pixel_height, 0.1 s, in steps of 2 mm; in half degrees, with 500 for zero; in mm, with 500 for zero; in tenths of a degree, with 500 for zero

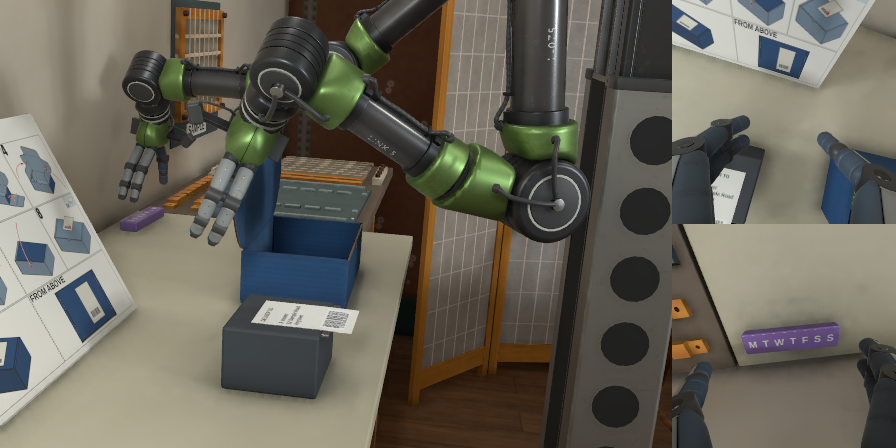R -354 339 1572, -13 99 3, -19 0 -98, 126, tips 0 -86 139, 12 84 140, -12 85 140. L -140 245 985, -40 91 5, -3 -7 100, 73, tips 0 46 145, 12 -45 147, -12 -45 146. Base. Camera 1209, 1 24 97, 100 -6 0

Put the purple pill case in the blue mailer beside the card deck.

R141203420499499501500t500500500i500500500m500500500 L211217482500500500501t500500500i500500500m500500500 B500500500
